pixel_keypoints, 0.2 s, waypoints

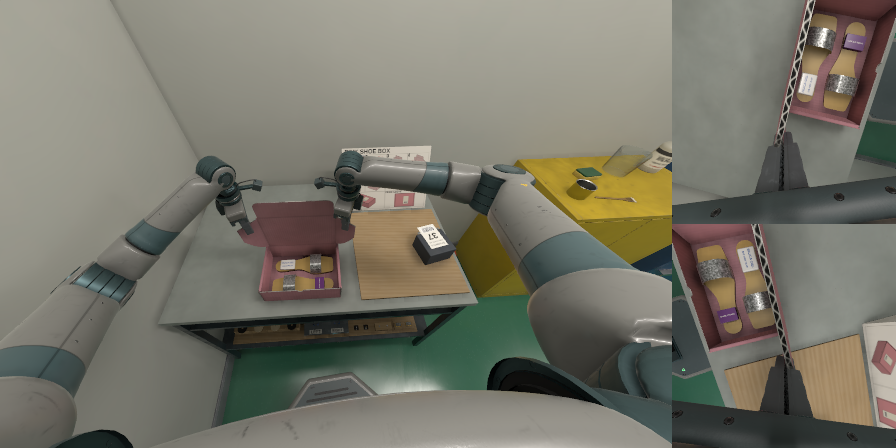R 34 6 786, -1 57 82, 32 -78 54, 2. L -301 19 775, 0 57 82, 41 75 -51, 2. Base. Head -8 50. Camera 835, 0 -64 -77

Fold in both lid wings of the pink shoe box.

R508480479506511492508507483 L401487480415517492413513483 B500500500
